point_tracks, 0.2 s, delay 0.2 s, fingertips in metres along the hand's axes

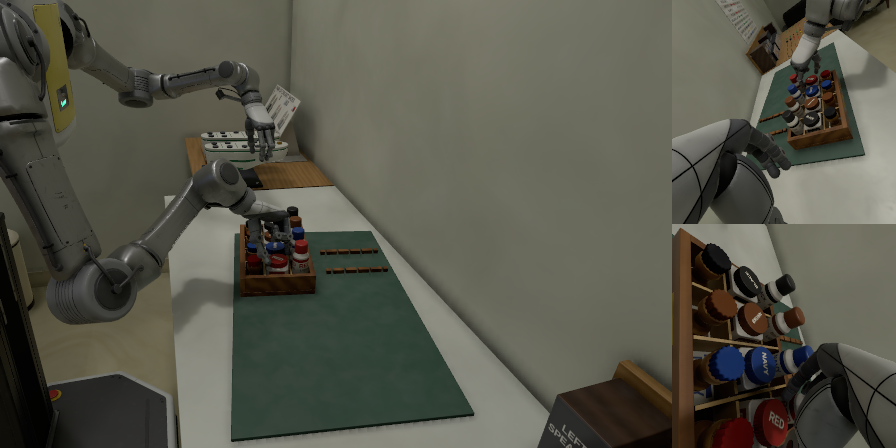R -139 72 1088, 26 95 15, 64 -29 71, 35, tips 13 15 134, 16 84 135, 7 48 71, -11 46 63. L -241 -219 1413, -8 90 43, -63 -37 68, 60, tips 12 -13 134, 26 -89 136, 7 -89 135, -11 -44 71. Base. Camera 636, 7 -90 -43
0: (262.4, 204.8, 1.070)
1: (267.9, 257.3, 1.068)
2: (284.9, 249.5, 1.107)
3 thumb: (0.013, 0.015, 0.134)
4 index: (0.016, 0.084, 0.135)
5 middle: (0.007, 0.048, 0.071)
6 ring: (-0.011, 0.046, 0.063)
10: (257.0, 112.8, 1.362)
11: (250.3, 148.5, 1.440)
12: (263.7, 155.4, 1.386)
13 thumb: (0.012, -0.013, 0.134)
14 index: (0.026, -0.089, 0.136)
15 middle: (0.007, -0.089, 0.135)
16 ring: (-0.011, -0.044, 0.071)
base: (0.000, 0.000, 0.000)

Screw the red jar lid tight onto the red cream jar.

0: (254.8, 209.3, 1.037)
1: (274.8, 258.4, 1.061)
2: (277.5, 247.4, 1.109)
3 thumb: (0.013, 0.016, 0.134)
4 index: (0.016, 0.085, 0.135)
5 middle: (0.007, 0.047, 0.079)
6 ring: (-0.011, 0.043, 0.071)
10: (257.0, 112.8, 1.361)
11: (250.2, 148.4, 1.439)
12: (263.7, 155.4, 1.385)
13 thumb: (0.013, -0.013, 0.134)
14 index: (0.026, -0.089, 0.135)
16 ring: (-0.011, -0.044, 0.072)
